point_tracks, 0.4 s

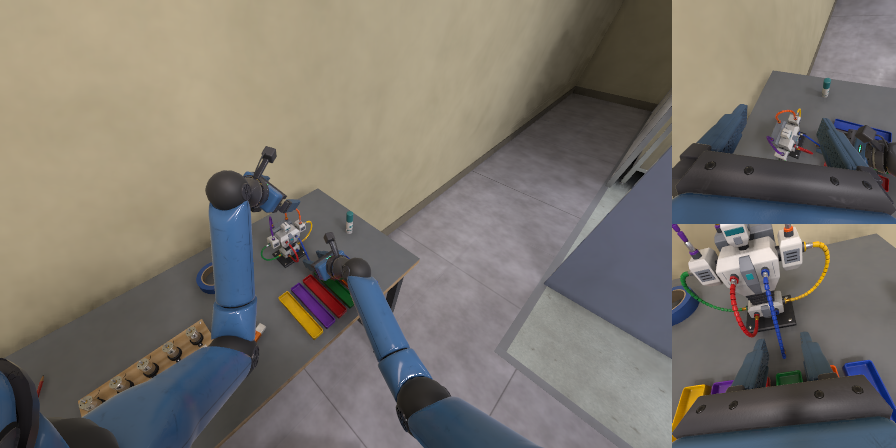R -73 115 900, -56 -4 82, 74 -47 48, 44. L -147 -81 723, 22 -9 97, 79 60 -12, 94. Camera 1580, 0 -71 -70
0: (333.2, 264.5, 0.801)
1: (304.8, 263.7, 0.884)
2: (320.1, 253.2, 0.915)
10: (255.7, 191.1, 0.607)
11: (295.4, 204.9, 0.717)
12: (262.0, 179.1, 0.730)

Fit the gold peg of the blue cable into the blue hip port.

0: (329.6, 268.8, 0.822)
1: (305.1, 265.6, 0.911)
2: (314.5, 259.1, 0.931)
10: (255.6, 191.2, 0.607)
11: (295.3, 204.9, 0.717)
12: (261.9, 179.2, 0.731)
